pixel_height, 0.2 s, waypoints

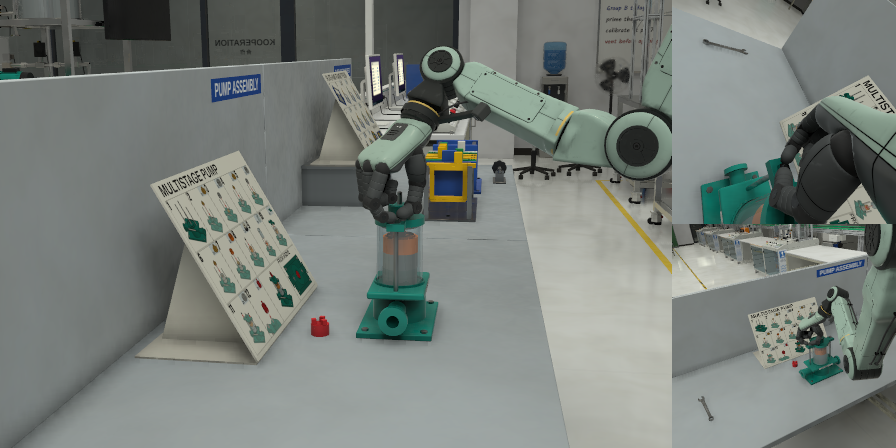R 89 266 1321, 0 100 0, -80 0 -60, 0, tips 22 41 129, 24 68 131, 8 53 83, -14 50 73. Base. Camera 448, 0 20 98, 100 1 0

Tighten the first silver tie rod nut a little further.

R393223180500503500500t502513493i502489494m500500500r500500500 B500500500
